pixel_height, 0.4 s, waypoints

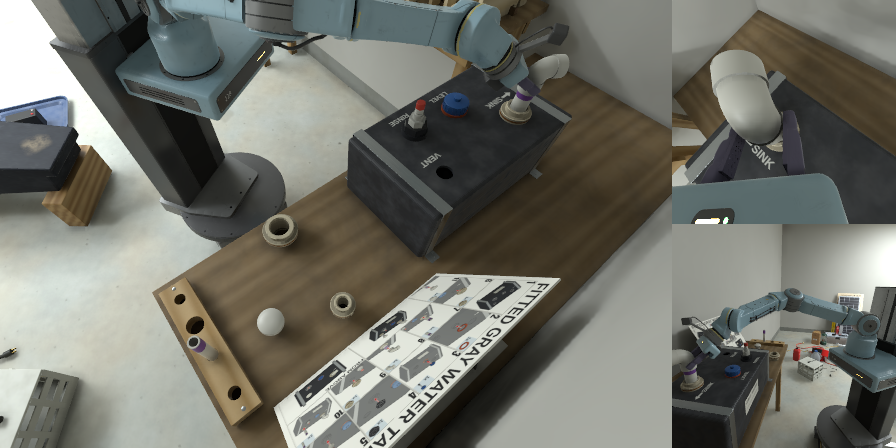R 386 472 595, 82 58 -4, -5 0 -100, 41. Camera 729, 0 86 51, 100 1 0

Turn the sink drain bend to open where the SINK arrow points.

R535088256501464500491
